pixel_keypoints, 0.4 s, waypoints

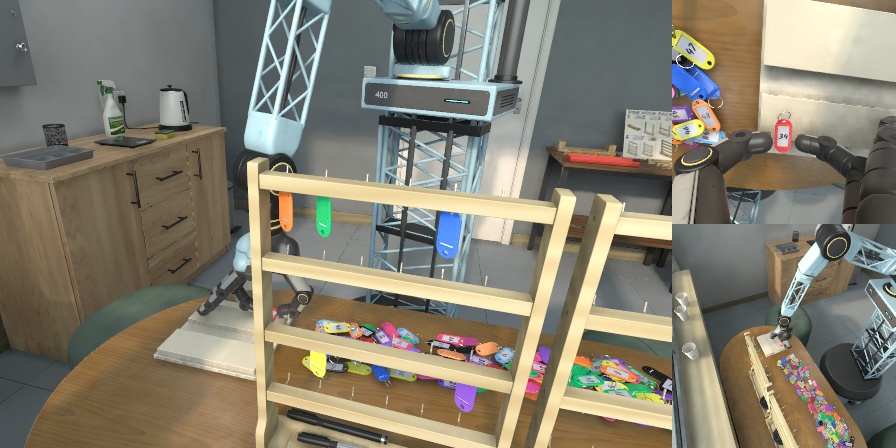R -127 172 796, -3 92 38, -98 -9 16, 26, tips 0 -26 158, 30 122 159, 0 23 160, -30 125 157. Camera 1227, 4 -93 -37

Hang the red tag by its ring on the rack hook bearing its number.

R432553504444636504425633503t500500500i500504497m500500500r500500500
